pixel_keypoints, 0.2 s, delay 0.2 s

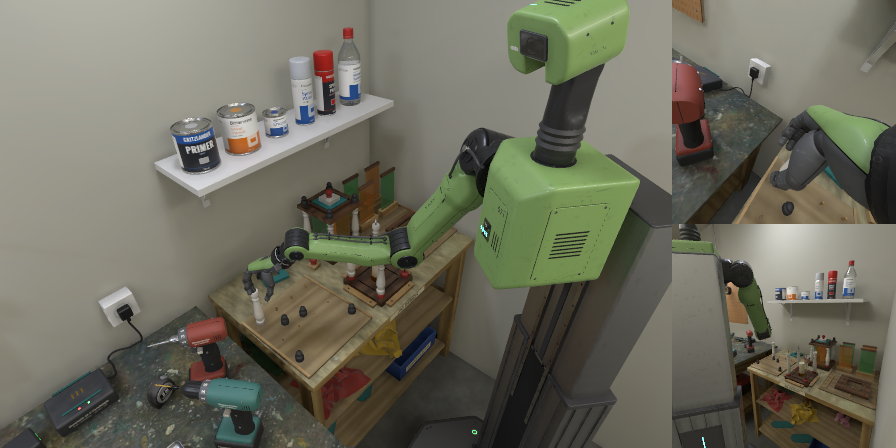R -221 199 1187, -12 90 43, -85 -31 42, 41, tips 14 19 124, 23 74 125, 7 75 125, -10 40 66. Base. Camera 1067, -5 -81 -58

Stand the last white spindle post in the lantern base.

R417538554423596552410583556t500500500i500500500r500500500 B500500500
